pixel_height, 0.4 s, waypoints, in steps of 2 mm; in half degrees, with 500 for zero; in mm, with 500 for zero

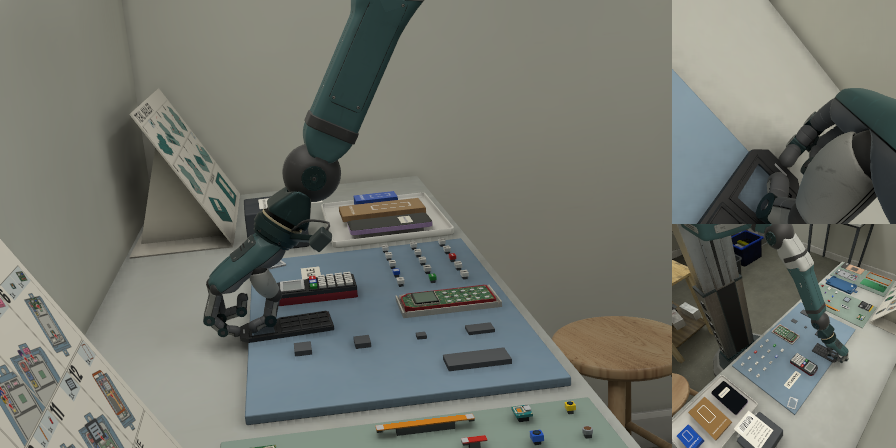R -163 439 1084, -1 100 6, -98 0 -19, 3, tips 19 33 106, 18 59 108, 7 44 68. Camera 1249, -2 26 96, 100 9 0

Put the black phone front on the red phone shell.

R244327410499502500497t499502499i501495497m500500500
